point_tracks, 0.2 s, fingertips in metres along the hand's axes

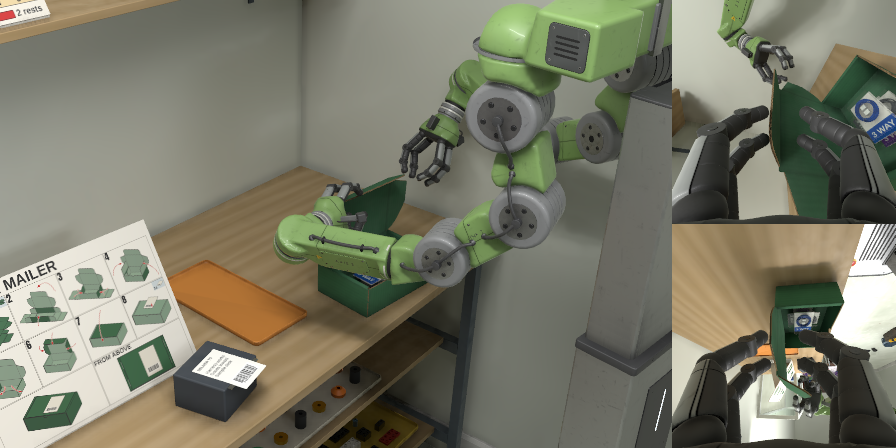R 191 -117 2100, -48 88 3, 66 39 -64, 34, tips 19 -25 147, 18 25 147, -18 24 146, -18 -24 146. L 36 -40 1898, 44 -28 85, 18 96 22, 33, tips 19 24 147, 18 -25 146, -18 -25 146, -18 24 147. Base. Camera 1091, 3 -88 -47
0: (441.1, 128.3, 2.097)
1: (408.1, 169.1, 2.117)
2: (424.6, 177.1, 2.083)
3 thumb: (0.019, -0.025, 0.147)
4 index: (0.018, 0.025, 0.147)
5 middle: (-0.018, 0.024, 0.146)
6 ring: (-0.018, -0.024, 0.146)
10: (326.4, 219.7, 1.796)
11: (354.1, 216.2, 1.904)
12: (349.6, 192.0, 1.892)
13 thumb: (0.019, 0.024, 0.147)
14 index: (0.018, -0.025, 0.146)
15 middle: (-0.018, -0.025, 0.146)
16 ring: (-0.018, 0.024, 0.147)
base: (0.000, 0.000, 0.000)

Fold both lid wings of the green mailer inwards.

0: (441.0, 128.3, 2.097)
1: (408.0, 169.1, 2.117)
2: (424.6, 177.2, 2.083)
10: (323.9, 220.9, 1.788)
11: (351.9, 217.4, 1.896)
12: (347.6, 193.0, 1.884)
16 ring: (-0.018, 0.024, 0.146)
